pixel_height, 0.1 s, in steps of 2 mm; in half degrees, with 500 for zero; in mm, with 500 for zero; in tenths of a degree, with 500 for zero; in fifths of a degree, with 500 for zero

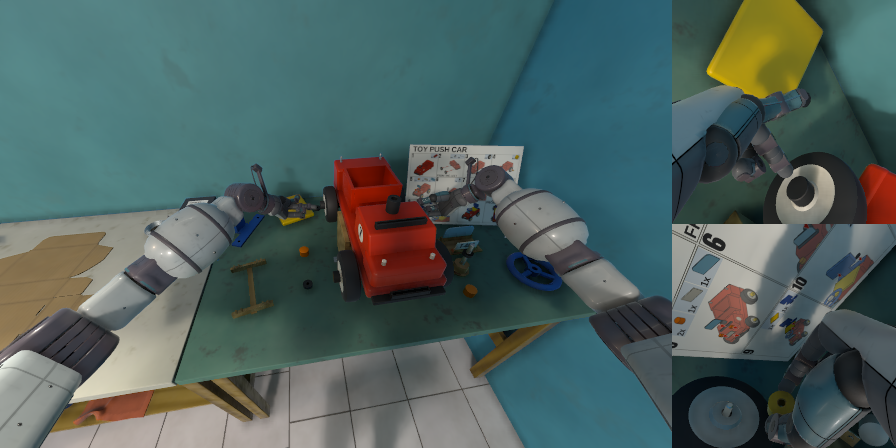R 299 510 668, -96 27 9, 28 91 31, 14, tips 22 33 153, 23 79 155, 9 55 81. L -86 491 654, 95 18 26, 29 -85 -45, 0, tips 81 -108 104, 24 -71 156, 8 -54 93. Base. Head -9 41. Camera 1413, 0 66 75, 100 0 0

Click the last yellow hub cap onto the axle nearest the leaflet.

R414205454489509513486t500505499i500495499m500500500 L311205461t455555493i499500499m500499500 B500500500 E499500
